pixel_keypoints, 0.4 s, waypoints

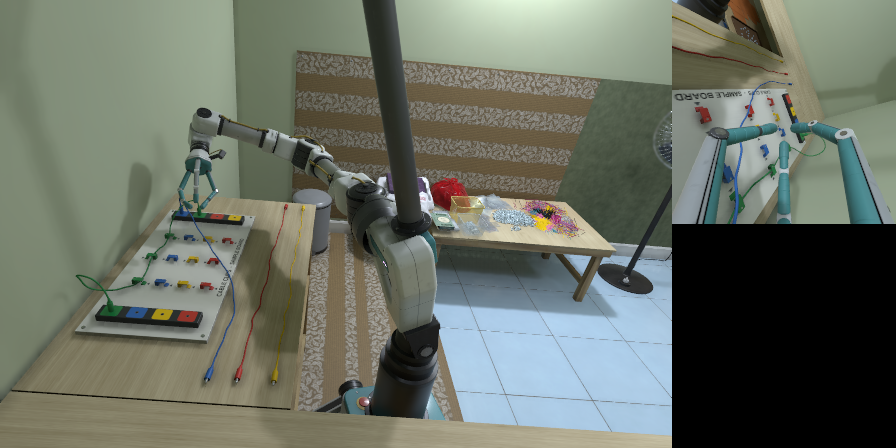R -412 -60 1203, 14 81 -57, -72 -31 -62, 24, tips 0 -18 199, 16 9 199, -16 9 199. Base. Camera 732, 8 -87 -49

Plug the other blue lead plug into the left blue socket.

R354446397370507433359500410t500500500i500500500m500500500
